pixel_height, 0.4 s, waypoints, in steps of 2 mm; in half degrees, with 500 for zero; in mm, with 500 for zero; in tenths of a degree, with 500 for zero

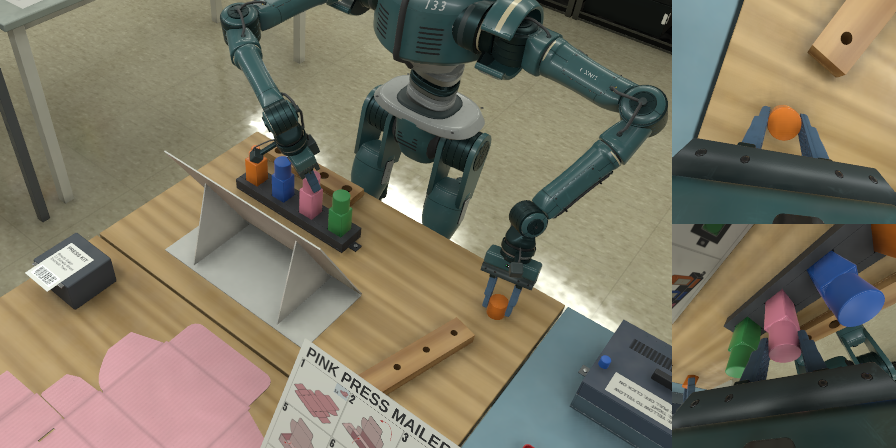R -13 1073 1235, 31 94 15, -44 1 90, 39. L 393 1174 965, -15 94 -30, -87 2 49, 39. Base. Camera 2050, 3 70 71, 100 -4 0

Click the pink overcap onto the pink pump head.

R310181486500500500511 L483280463500505500491 B500500500
